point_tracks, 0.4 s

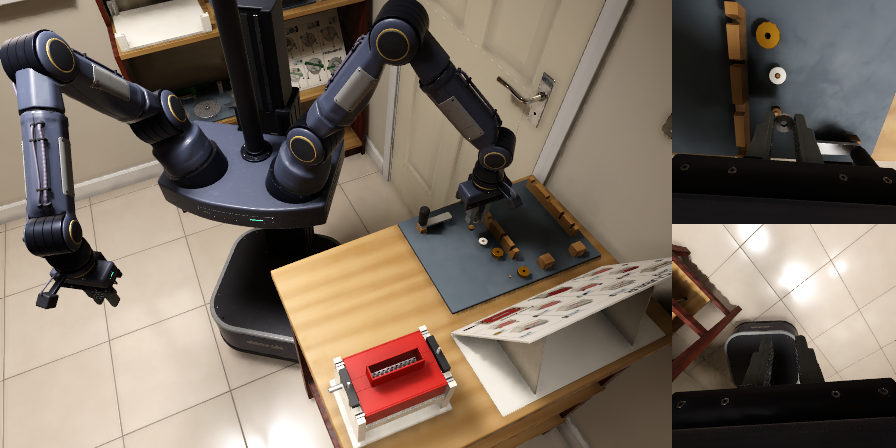R -480 157 985, 3 62 79, -99 -11 12, 24. L 337 -16 1138, 3 62 78, -94 29 -19, 20. Base. Camera 969, -3 -62 -79
0: (79.9, 266.6, 0.891)
1: (115.5, 299.2, 0.982)
2: (96.1, 296.6, 0.988)
10: (485.1, 182.1, 1.043)
11: (467.0, 218.6, 1.134)
12: (481.5, 213.8, 1.141)
base: (0.000, 0.000, 0.000)

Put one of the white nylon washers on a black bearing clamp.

0: (80.0, 266.8, 0.891)
1: (115.6, 299.4, 0.982)
2: (96.2, 296.7, 0.987)
10: (483.6, 194.7, 0.958)
11: (467.8, 231.7, 1.050)
12: (475.7, 229.1, 1.054)
